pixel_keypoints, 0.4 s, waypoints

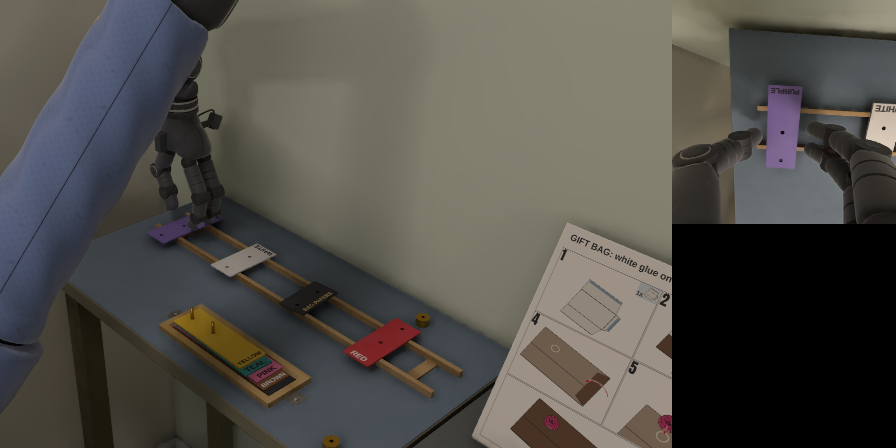R -261 -28 1527, -3 87 49, 72 36 -60, 56, tips 0 -40 177, 15 38 178, -15 39 178. Base. Camera 775, 4 -87 -48

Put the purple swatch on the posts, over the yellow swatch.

R346388508337469509364493507t500500500i500500500m500500500
